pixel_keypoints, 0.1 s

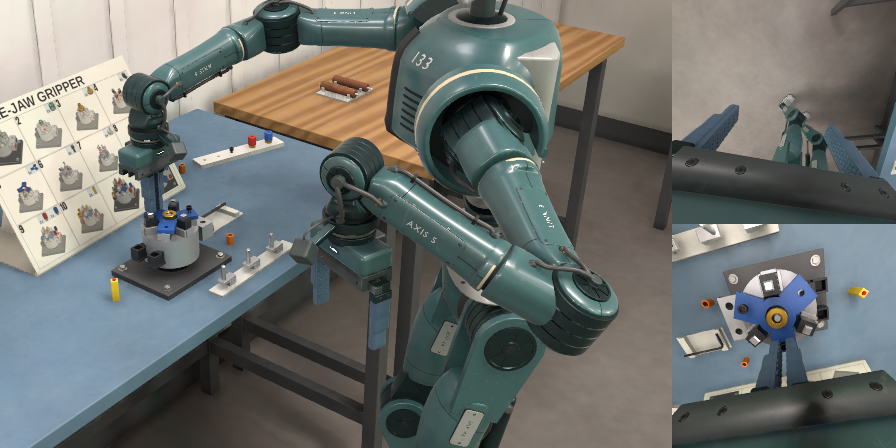R -325 -37 1748, -3 87 48, -54 39 -74, 8. L 15 117 1249, -2 87 49, -58 -41 70, 110. Base. Camera 945, 3 -87 -48

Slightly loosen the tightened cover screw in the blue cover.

R314376500328460506307477494 L513514500 B500500500
